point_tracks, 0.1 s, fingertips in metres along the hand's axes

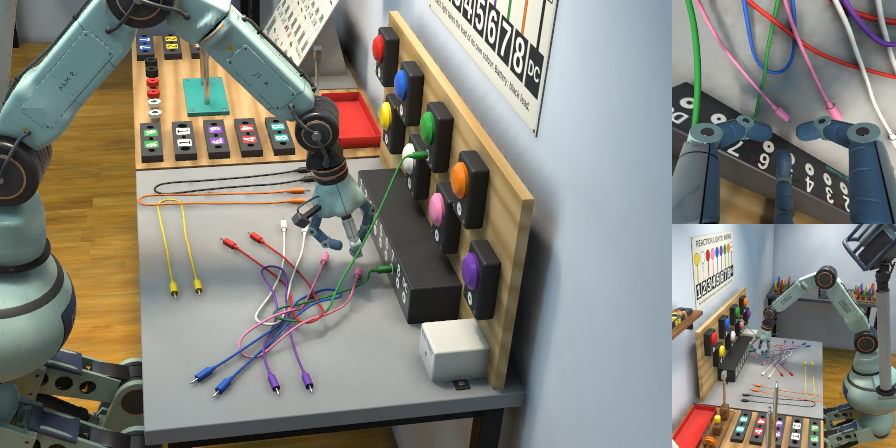R 28 42 1725, 23 82 52, -26 -46 85, 30, tips 0 -23 133, 20 11 133, -20 11 133. Base. Camera 988, 4 -86 -52
0: (335.0, 190.1, 1.663)
1: (354.6, 253.7, 1.704)
2: (346.8, 240.1, 1.747)
3 thumb: (0.000, -0.023, 0.133)
4 index: (0.020, 0.011, 0.133)
5 middle: (-0.020, 0.011, 0.133)
base: (0.000, 0.000, 0.000)

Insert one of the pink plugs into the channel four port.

0: (335.1, 191.9, 1.663)
1: (354.8, 255.6, 1.704)
2: (347.0, 241.8, 1.747)
3 thumb: (0.000, -0.022, 0.132)
4 index: (0.021, 0.012, 0.132)
5 middle: (-0.021, 0.012, 0.132)
